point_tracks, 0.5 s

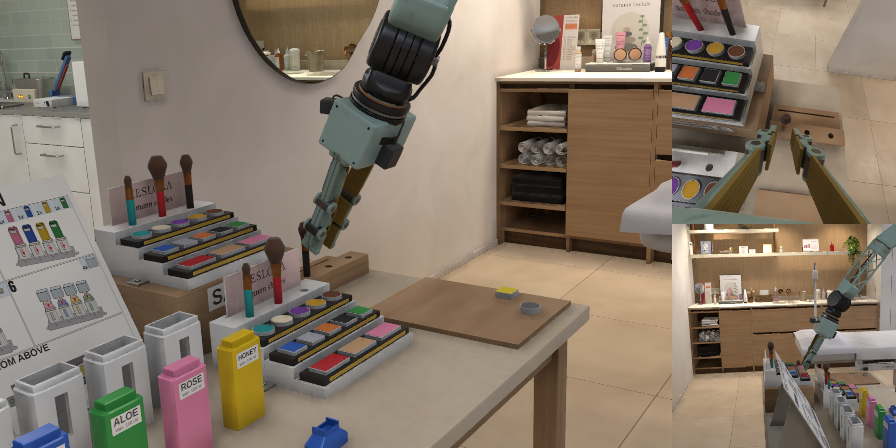R -23 17 1333, -35 79 49, 59 -22 78, 28. Camera 455, -5 -97 -25
0: (347.6, 173.0, 1.274)
1: (312.3, 237.2, 1.314)
2: (329.9, 230.4, 1.351)

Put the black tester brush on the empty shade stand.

0: (344.8, 177.5, 1.276)
1: (309.3, 240.9, 1.318)
2: (326.9, 233.9, 1.355)
